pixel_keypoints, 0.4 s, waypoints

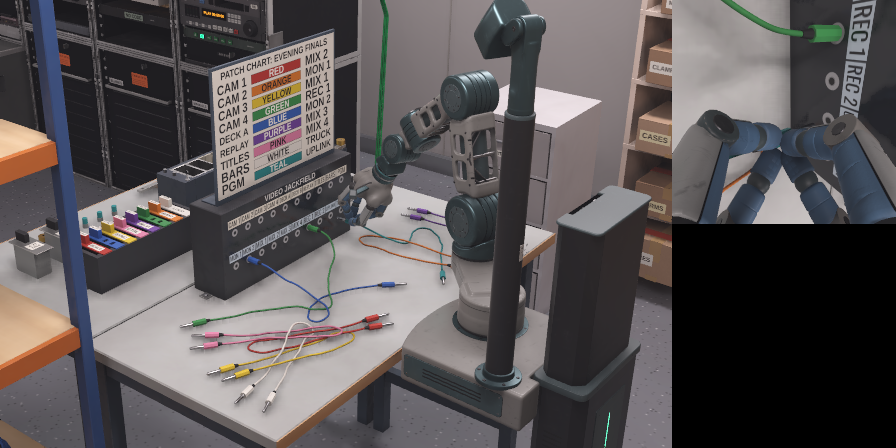R 43 -20 2545, -43 60 67, -1 -75 66, 5, tips 0 -16 155, 9 0 153, 0 9 153, -14 0 155. Base. Camera 2016, 0 -90 -43

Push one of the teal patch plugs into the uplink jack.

R537442500515490502515482500t500506497i494500497m500494497r511500494 B500500500
